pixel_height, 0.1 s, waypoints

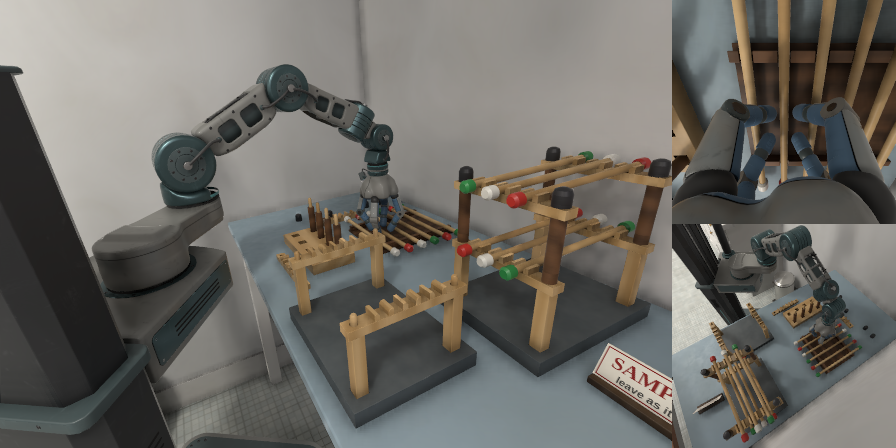R 97 393 940, 0 100 0, 93 0 -36, 37, tips 0 -27 158, 29 0 157, 0 29 157, -30 0 158. Base. Camera 431, -4 37 93, 100 10 0

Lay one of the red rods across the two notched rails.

R380227031500501500491t500506500i495500500m500495500r504500500 B500500500
